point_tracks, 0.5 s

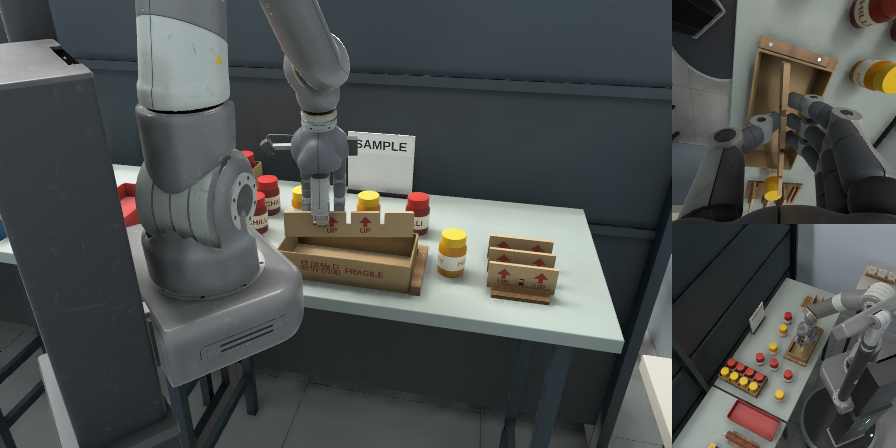R -25 -22 1026, 2 83 56, 4 -56 82, 2, tips 0 -15 175, 30 11 178, 0 11 178, -30 11 178. Camera 591, -1 -88 -48
0: (319.5, 153.3, 0.959)
1: (321.4, 214.4, 1.017)
2: (322.1, 207.8, 1.036)
3: (0.000, -0.015, 0.175)
4: (0.030, 0.011, 0.178)
5: (0.000, 0.011, 0.178)
6: (-0.030, 0.011, 0.178)

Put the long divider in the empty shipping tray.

0: (319.2, 155.6, 0.960)
1: (320.9, 216.1, 1.020)
2: (321.6, 210.2, 1.036)
3: (0.000, -0.005, 0.171)
4: (0.030, 0.006, 0.176)
5: (0.000, 0.006, 0.176)
6: (-0.030, 0.006, 0.176)
